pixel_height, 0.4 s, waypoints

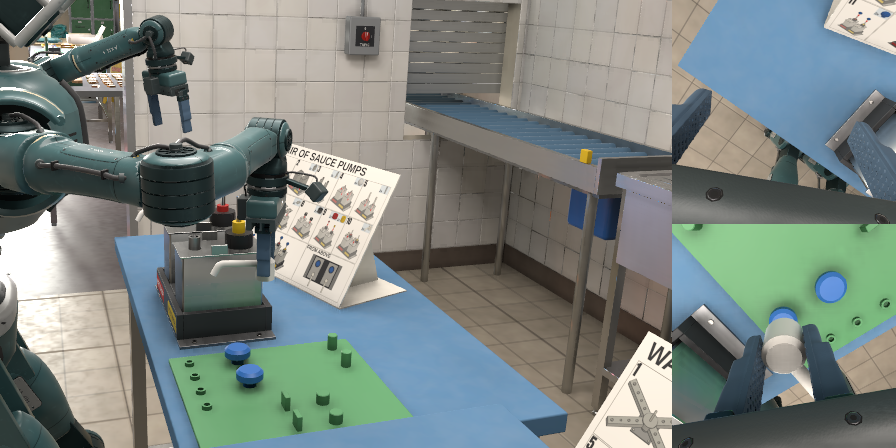R -96 432 1228, 0 100 0, -8 0 -100, 30. L -362 306 1815, 12 99 11, 71 -1 -71, 107. Base. Camera 623, 1 28 96, 100 -4 0

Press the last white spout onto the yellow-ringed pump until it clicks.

R223218233500501500489 L171122317 B500500500
